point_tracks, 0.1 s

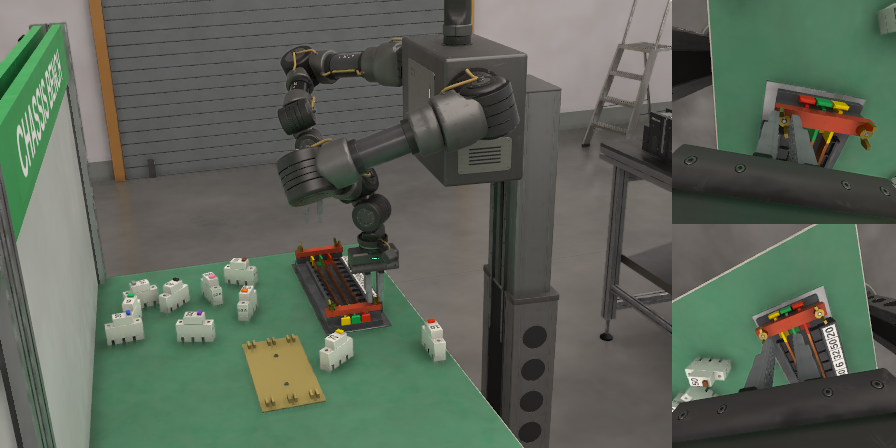R -61 -17 2181, 4 94 35, 100 -6 5, 24. L 90 169 1878, 4 93 35, -98 11 -17, 13. Base. Camera 895, -4 -93 -35
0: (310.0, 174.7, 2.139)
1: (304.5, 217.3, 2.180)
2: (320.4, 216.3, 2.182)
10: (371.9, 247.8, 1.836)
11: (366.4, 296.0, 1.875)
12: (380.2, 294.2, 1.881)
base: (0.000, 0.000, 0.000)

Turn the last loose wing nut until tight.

0: (310.1, 174.7, 2.139)
1: (304.5, 217.3, 2.180)
2: (320.5, 216.3, 2.182)
10: (372.2, 247.8, 1.836)
11: (367.8, 295.6, 1.877)
12: (379.4, 294.6, 1.879)
